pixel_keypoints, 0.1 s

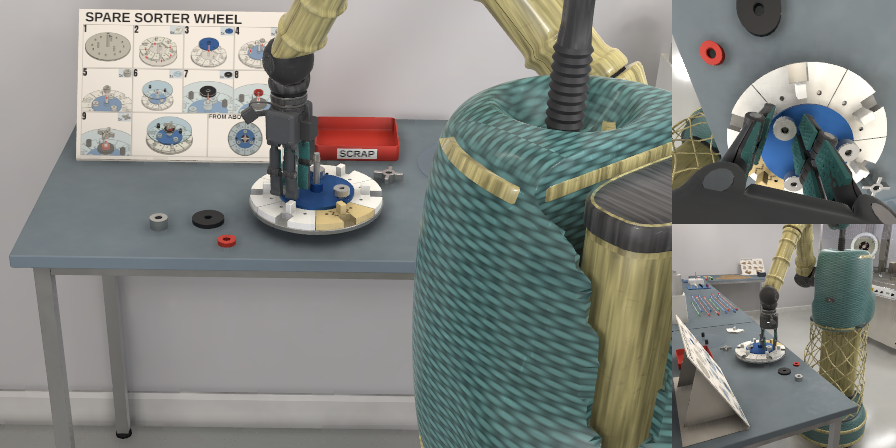R -81 -74 1995, 0 88 47, 43 -43 80, 35. Base. Camera 958, 2 -88 -47

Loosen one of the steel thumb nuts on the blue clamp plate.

R454344500452439507457433493 B500500500
